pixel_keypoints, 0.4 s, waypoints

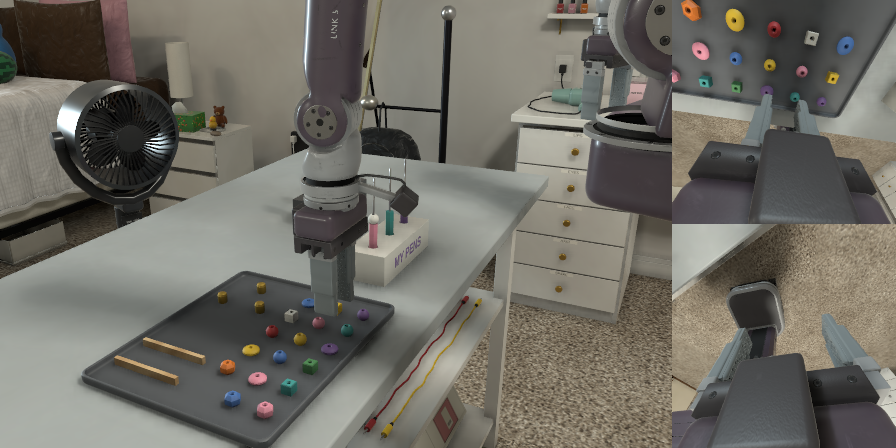R 462 -199 1104, 1 94 35, 72 -25 65, 94. L -2 89 785, 3 94 35, 47 -32 82, 31. Base. Camera 1206, -1 -94 -35

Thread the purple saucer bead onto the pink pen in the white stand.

R775219500750333500780320500 L489513481502637482481666480 B500500500
